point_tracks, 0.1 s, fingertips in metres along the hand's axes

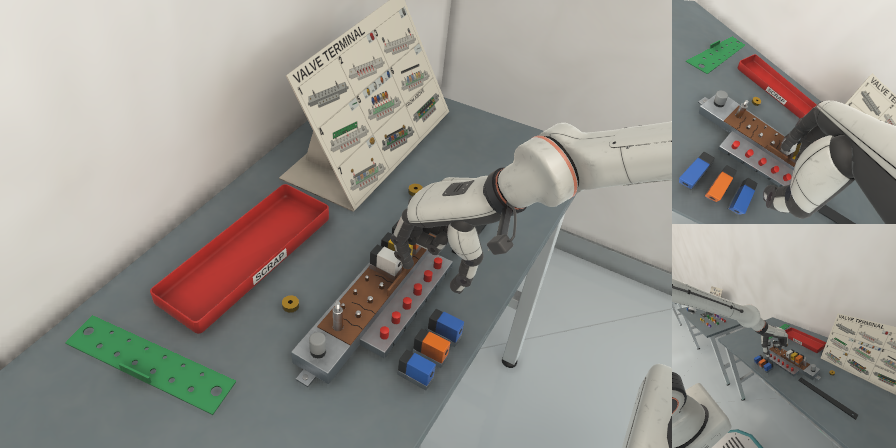R 152 73 1007, 1 72 69, -83 -38 41, 42, tips 22 23 176, 21 111 178, 9 62 105, -14 57 94, -30 55 85. Base. Camera 1695, -1 -72 -69
0: (439.1, 213.8, 0.924)
1: (449.0, 277.7, 0.994)
2: (413.9, 261.3, 1.020)
3 thumb: (0.022, 0.023, 0.176)
4 index: (0.021, 0.111, 0.178)
5 middle: (0.009, 0.062, 0.105)
6 ring: (-0.014, 0.057, 0.094)
7 little: (-0.030, 0.055, 0.085)
base: (0.000, 0.000, 0.000)

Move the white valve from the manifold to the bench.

0: (414.7, 195.7, 0.953)
1: (425.8, 259.1, 1.023)
2: (392.2, 243.5, 1.049)
